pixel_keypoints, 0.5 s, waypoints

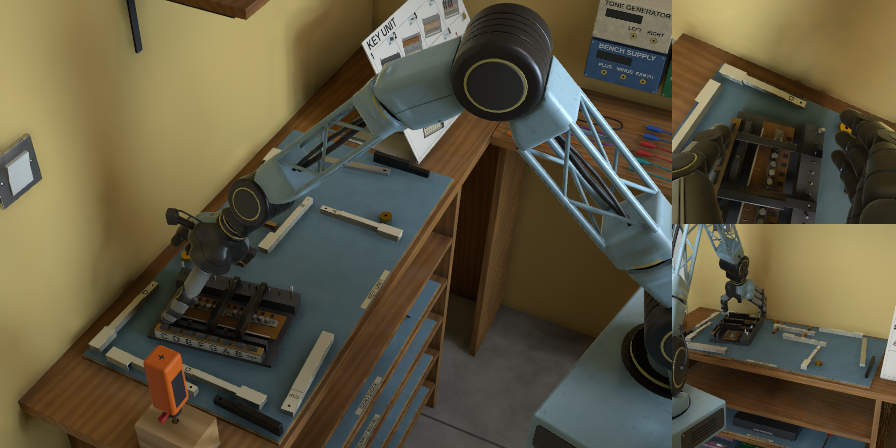R -273 96 1592, -56 51 65, 13 -72 68, 135, tips 0 -80 176, 30 78 178, 0 78 178, -30 78 178. Camera 1223, 0 -75 -67

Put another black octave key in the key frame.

R444446550399529565454466553t500500500i500500500m500499500r500500500
